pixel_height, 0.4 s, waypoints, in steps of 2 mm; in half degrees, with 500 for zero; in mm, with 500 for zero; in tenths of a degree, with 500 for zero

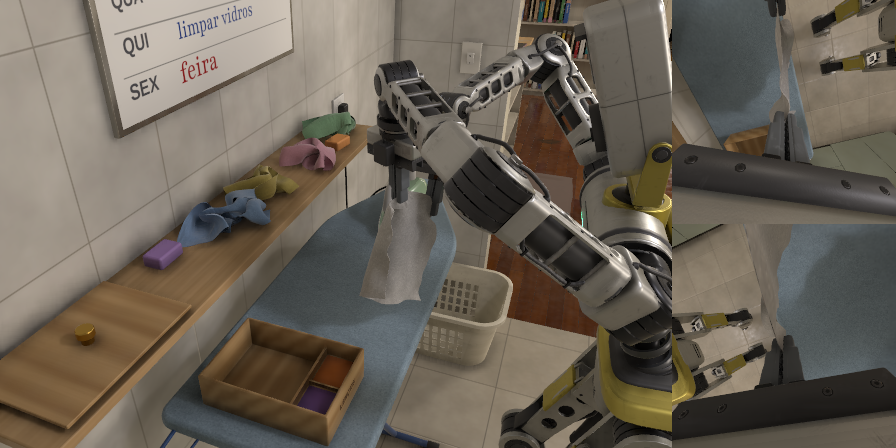R 187 552 1011, -18 93 -32, -87 0 50, 2. L 106 455 891, 6 100 5, 63 0 -77, 2. Base. Camera 1653, -1 50 87, 100 2 0

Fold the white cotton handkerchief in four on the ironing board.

R437190568516491492501 L410206589503468497502
